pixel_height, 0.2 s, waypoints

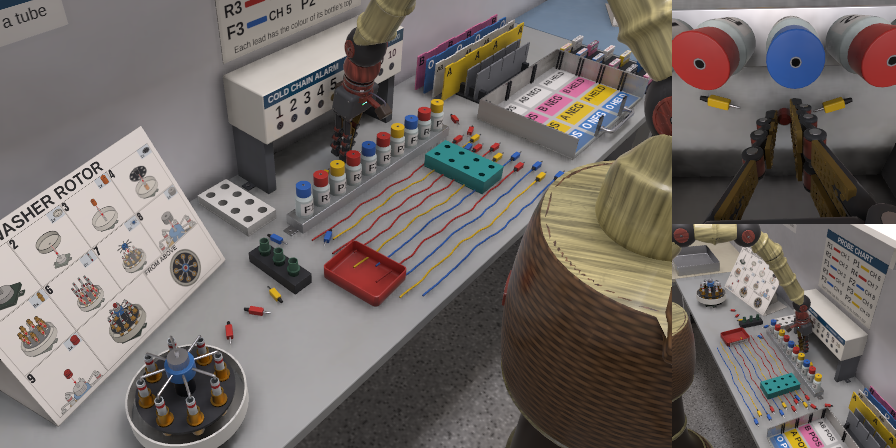R 17 825 1222, -15 98 14, -67 1 -74, 14. Base. Camera 871, 0 65 76, 100 0 0

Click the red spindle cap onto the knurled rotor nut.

R342139078500500500494 B500500500
